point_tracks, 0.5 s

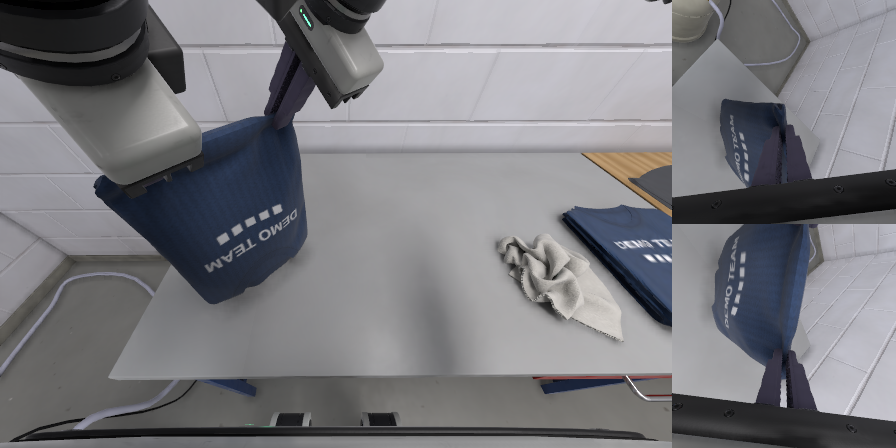R -86 -161 329, -50 17 85, -56 -81 -17, 8. L -204 -59 236, -51 18 84, -56 -81 -17, 7. Base. Head 0 48. Camera 1288, 0 -67 -74
0: (310.3, 44.4, 0.228)
1: (282.4, 122.0, 0.332)
2: (271.1, 105.3, 0.327)
10: (95.6, 89.9, 0.134)
11: (131.5, 156.0, 0.234)
12: (149.8, 177.9, 0.238)
base: (0.000, 0.000, 0.000)
head: (-0.001, 0.839)

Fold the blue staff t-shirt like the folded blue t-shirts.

0: (286.2, 42.2, 0.244)
1: (257.9, 118.8, 0.339)
2: (244.8, 103.7, 0.332)
10: (95.9, 86.7, 0.137)
11: (114.1, 165.1, 0.226)
12: (136.9, 184.1, 0.233)
